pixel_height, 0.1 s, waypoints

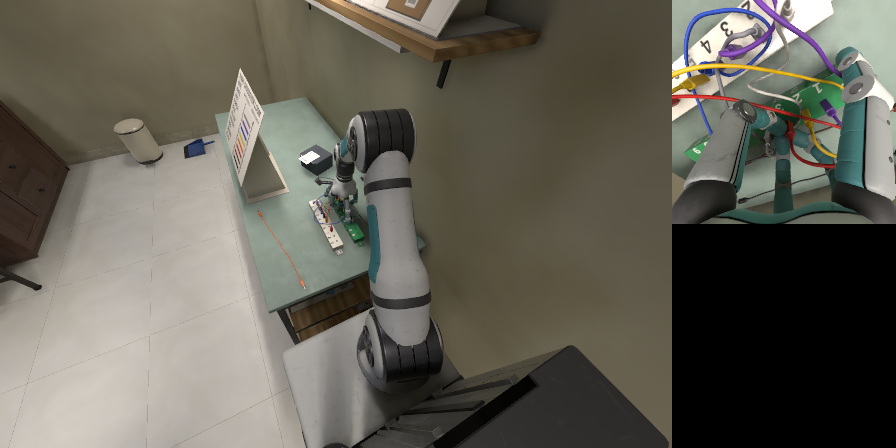R 28 741 693, -3 100 0, 86 2 50, 3, tips 0 -9 132, 89 -28 145, 6 12 133, -5 4 130, -89 -29 145. Base. Head -25 51. Camera 780, 0 78 63, 100 0 0

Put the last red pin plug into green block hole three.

R341205034500500500497t500509493i501499500m494490492r504497496l500500500 B500499500 E501500
